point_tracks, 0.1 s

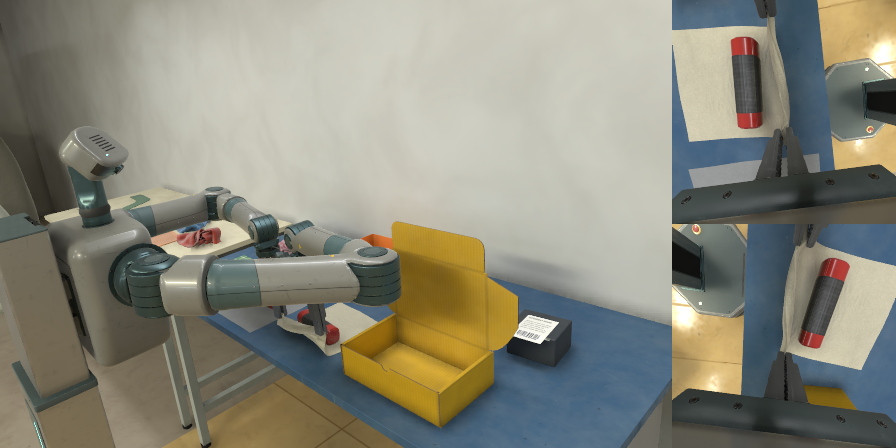R -40 276 1346, 18 95 27, 75 -31 58, 2. L -162 258 1498, 15 95 29, -75 30 -59, 9. Base. Camera 751, -11 -95 -31
0: (311.1, 286.6, 1.314)
1: (316.7, 330.1, 1.340)
2: (323.1, 326.5, 1.353)
10: (271.8, 273.7, 1.463)
11: (275.5, 313.5, 1.489)
12: (283.5, 309.5, 1.506)
base: (0.000, 0.000, 0.000)

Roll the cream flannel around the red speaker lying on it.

0: (311.7, 279.9, 1.317)
1: (319.2, 323.5, 1.342)
2: (325.1, 320.1, 1.353)
10: (274.9, 267.2, 1.471)
11: (280.6, 306.7, 1.496)
12: (287.3, 303.3, 1.510)
